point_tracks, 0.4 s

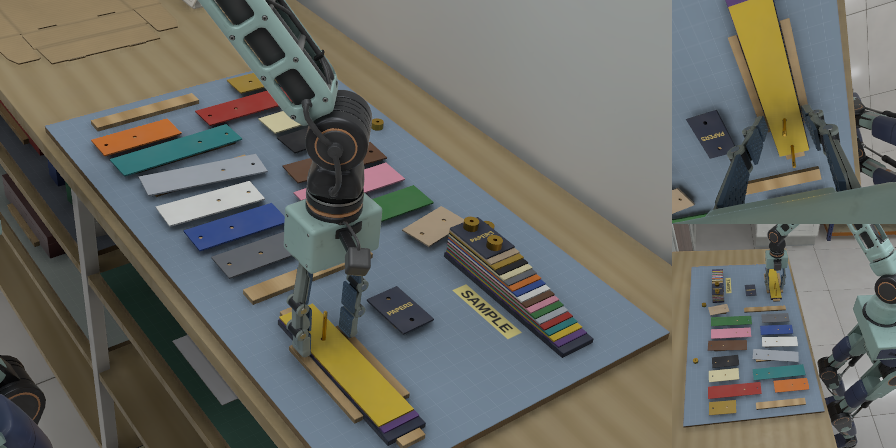R -12 126 1247, -6 80 59, -83 30 -48, 55. Base. Camera 894, 5 -80 -60
0: (330.1, 249.3, 1.176)
1: (350.1, 316.7, 1.265)
2: (298.6, 338.1, 1.229)
base: (0.000, 0.000, 0.000)

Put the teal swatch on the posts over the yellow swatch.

0: (330.4, 241.5, 1.170)
1: (350.5, 309.7, 1.259)
2: (298.8, 331.1, 1.223)
